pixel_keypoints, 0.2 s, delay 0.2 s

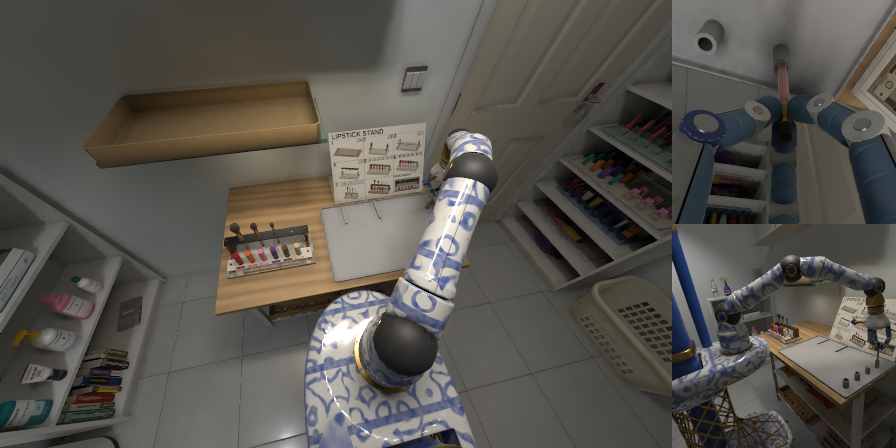R 408 -135 919, 9 50 86, -2 -86 51, 5, tips 0 -10 148, 10 6 147, -9 5 148. Base. Head -11 54. Camera 771, 0 -59 -80

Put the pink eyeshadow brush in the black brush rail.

R607418498598451502598447495t500509494i487493491m513493492 E500500
